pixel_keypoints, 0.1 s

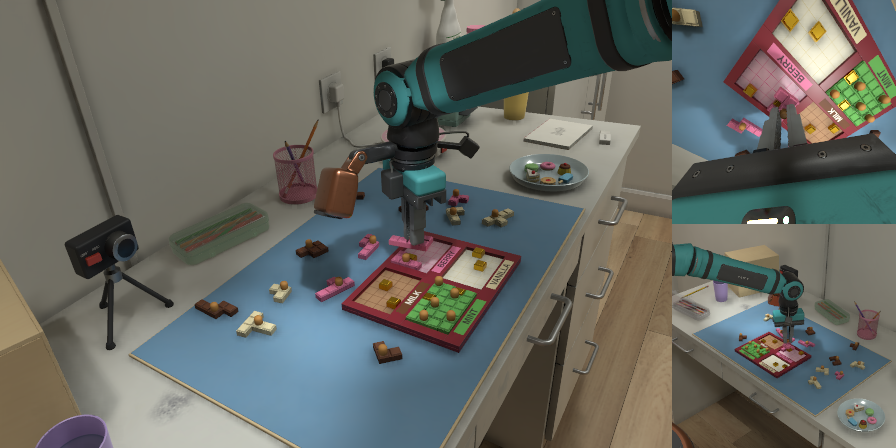R 121 15 868, 8 87 49, 38 43 -82, 10. Camera 527, -9 -86 -50

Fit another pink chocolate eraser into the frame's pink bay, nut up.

R586404512584504508589513517
